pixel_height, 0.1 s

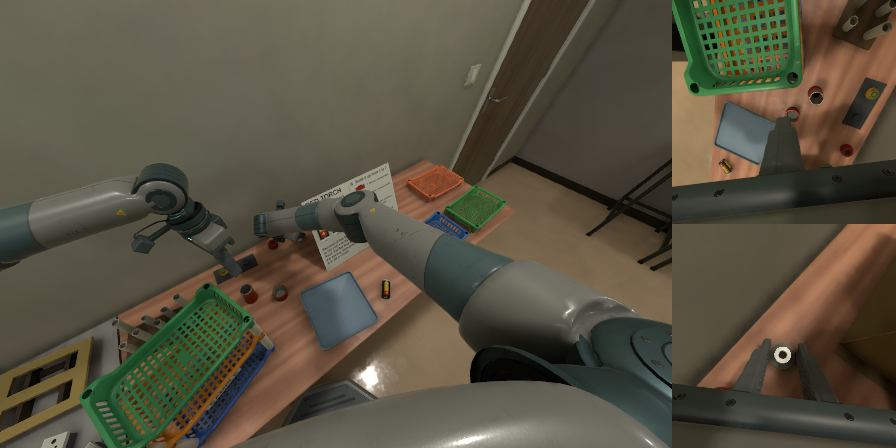R -162 746 600, 23 82 53, 92 0 -40, 39. L -256 506 287, 16 99 -5, -84 16 51, 0. Base. Camera 776, 0 75 66, 100 0 0

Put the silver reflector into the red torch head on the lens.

R297233029500500500461 L234269270500500500500 B500500500
